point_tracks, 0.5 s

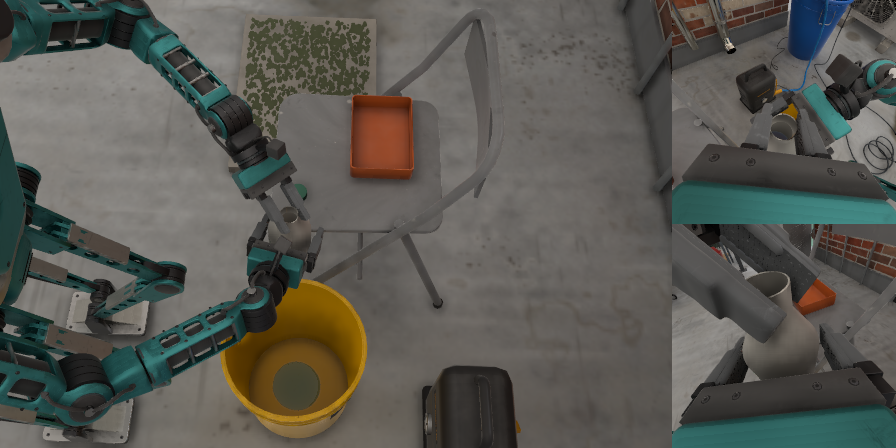R -82 10 1304, 24 -63 74, 96 25 -10, 94. L -76 -6 1226, 49 84 24, -78 55 -29, 33. Camera 1807, 2 -45 -89
0: (271.7, 272.0, 1.215)
1: (262.5, 220.9, 1.310)
2: (320.5, 236.2, 1.298)
10: (256.5, 161.1, 1.197)
11: (279.6, 227.7, 1.218)
12: (303.9, 211.2, 1.233)

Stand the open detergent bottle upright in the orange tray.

0: (264.4, 285.9, 1.185)
1: (255.5, 232.6, 1.279)
2: (314.9, 248.3, 1.268)
10: (258.8, 149.1, 1.206)
11: (292.3, 208.5, 1.233)
12: (300.8, 202.0, 1.239)
